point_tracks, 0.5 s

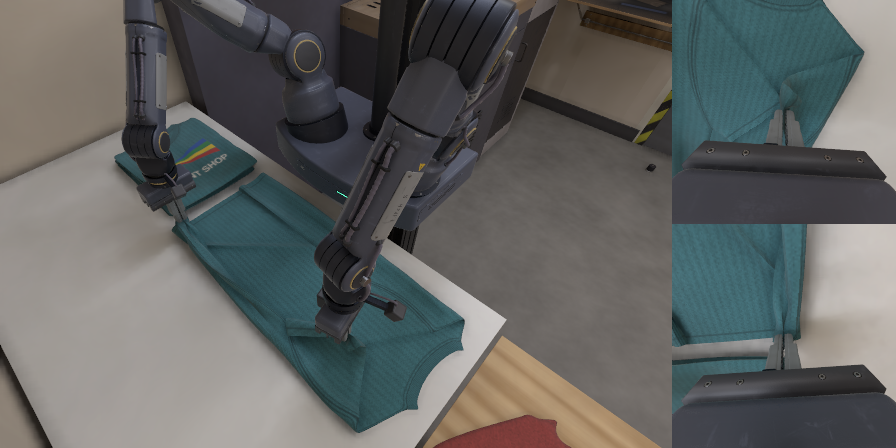R -381 -20 949, -1 65 76, -68 55 -48, 2. L 14 199 723, 1 66 75, -51 65 -57, 4. Base. Camera 756, 0 -66 -75
0: (162.5, 178.1, 0.858)
1: (182.7, 212.2, 0.954)
2: (174.7, 217.1, 0.944)
10: (343.2, 296.8, 0.633)
11: (339.4, 335.6, 0.717)
12: (345.8, 325.2, 0.730)
base: (0.000, 0.000, 0.000)

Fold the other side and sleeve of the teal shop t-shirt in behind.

0: (170.2, 176.6, 0.871)
1: (189.1, 210.5, 0.967)
2: (181.8, 215.1, 0.957)
10: (363.8, 278.7, 0.659)
11: (359.0, 317.7, 0.743)
12: (362.3, 308.9, 0.755)
